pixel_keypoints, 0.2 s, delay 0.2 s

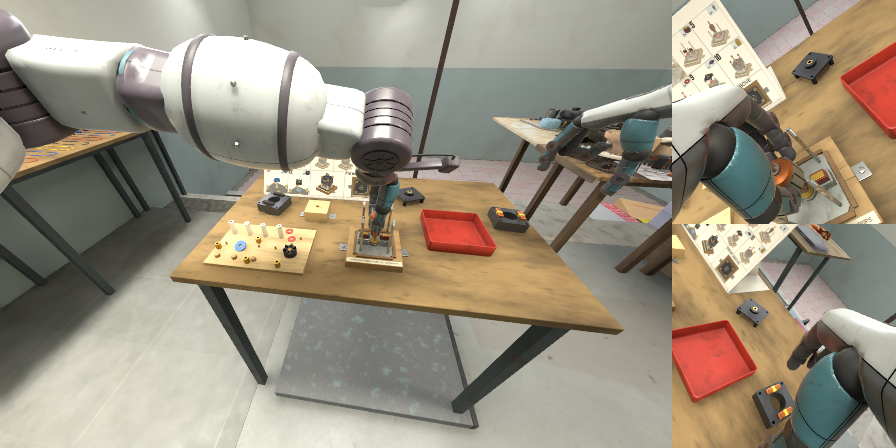R 489 -103 458, -1 79 62, -42 -56 71, 63, tips 21 1 153, 21 114 155, 9 55 93. L 99 -15 526, 0 79 62, -13 61 -78, 30, tips 21 -31 153, 34 -81 155, 9 -83 154. Base. Head 4 38. Camera 419, 0 -79 -61

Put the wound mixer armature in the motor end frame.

R783326500760435505716413495t500500500i500500500m500500499 L546426515540502525541489502t500489498i499507499m500506498 B500500500
